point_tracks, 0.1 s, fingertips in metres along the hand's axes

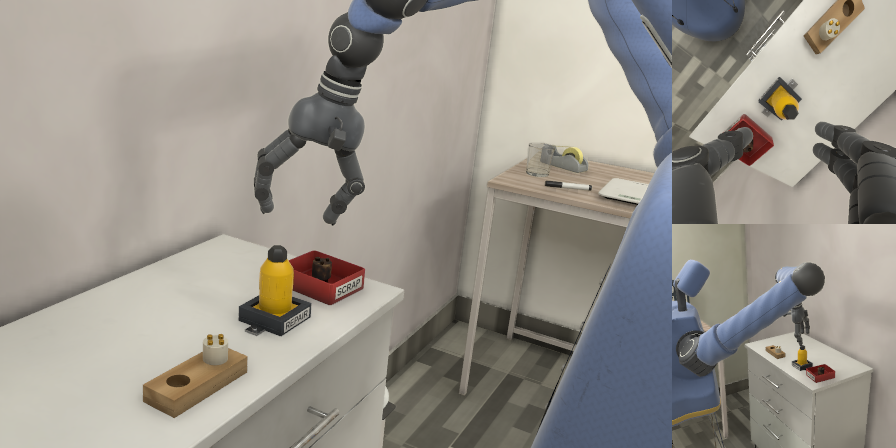R -56 -31 1130, -32 85 41, -94 -23 -25, 80, tips 0 -52 176, 15 50 178, -15 50 178. Base. Camera 553, 7 -94 -34
0: (322.9, 132.2, 1.081)
1: (329.5, 210.6, 1.143)
2: (267.3, 195.3, 1.118)
3 thumb: (0.000, -0.052, 0.176)
4 index: (0.015, 0.050, 0.178)
5 middle: (-0.015, 0.050, 0.178)
base: (0.000, 0.000, 0.000)

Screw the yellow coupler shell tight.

0: (341.3, 127.4, 1.078)
1: (337.5, 204.7, 1.145)
2: (277.9, 183.1, 1.116)
3 thumb: (0.000, -0.052, 0.177)
